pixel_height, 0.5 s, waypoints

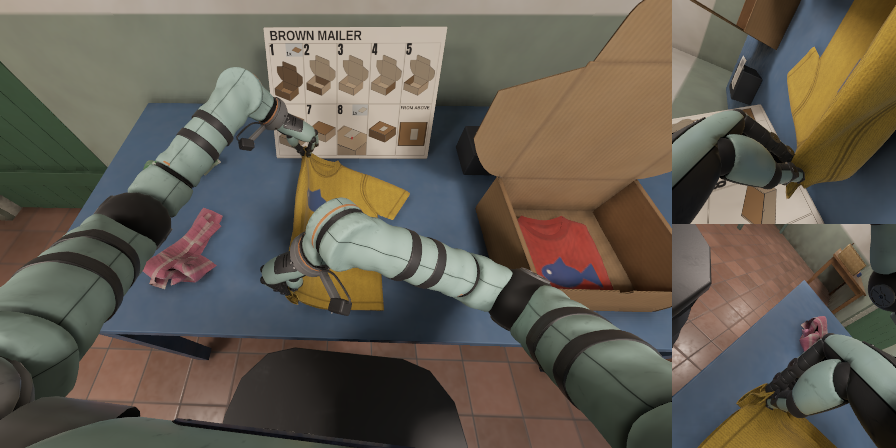R -91 478 163, 1 100 0, -100 1 4, 0, tips 10 32 105, 18 39 105, 4 42 105. L -78 475 501, 1 97 25, -100 0 3, 0, tips 13 -32 106, 18 -45 106, 3 -41 106. Base. Head 6 52. Camera 566, -1 85 53, 100 1 0

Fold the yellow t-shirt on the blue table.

R271291065500500500500t508540476i496476484m500487492 L292158067500500500500t505459475i497528484m502514491 B500500500
